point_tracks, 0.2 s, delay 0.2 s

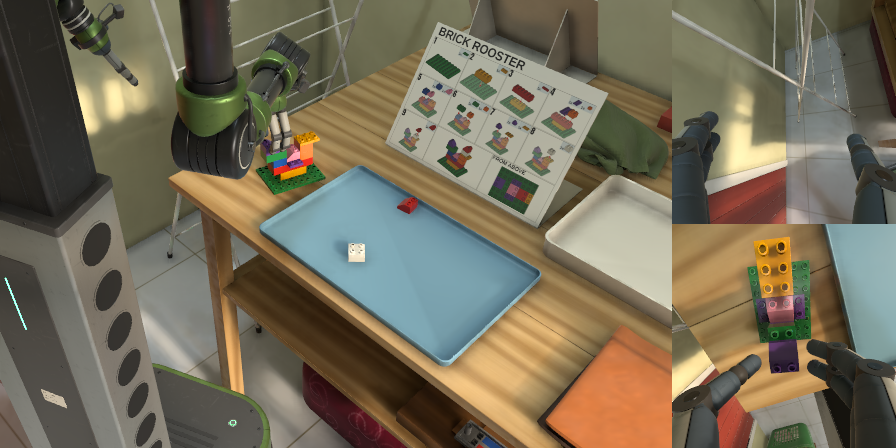R -138 -180 1460, -4 74 68, 49 61 -63, 46, tips 0 -32 145, 12 31 146, -12 31 146. L -492 -379 1545, 12 13 98, 56 81 -18, 126, tips 0 75 145, 12 -74 147, -12 -74 147. Base. Camera 951, 4 -75 -66
0: (268.4, 88.3, 1.379)
1: (263.2, 129.5, 1.481)
2: (276.6, 146.0, 1.439)
3: (0.000, -0.032, 0.145)
4: (0.012, 0.031, 0.146)
5: (-0.012, 0.031, 0.146)
10: (89.3, 31.9, 1.426)
11: (131.2, 78.8, 1.532)
12: (98.5, 28.5, 1.557)
13: (0.000, 0.075, 0.145)
14: (0.012, -0.074, 0.147)
15: (-0.012, -0.074, 0.147)
base: (0.000, 0.000, 0.000)

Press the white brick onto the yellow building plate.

0: (307.2, 92.4, 1.356)
1: (302.9, 128.0, 1.467)
2: (316.0, 148.5, 1.426)
3: (0.000, -0.033, 0.145)
4: (0.012, 0.033, 0.146)
5: (-0.012, 0.033, 0.146)
10: (89.5, 32.0, 1.427)
11: (131.3, 78.9, 1.532)
12: (98.7, 28.6, 1.558)
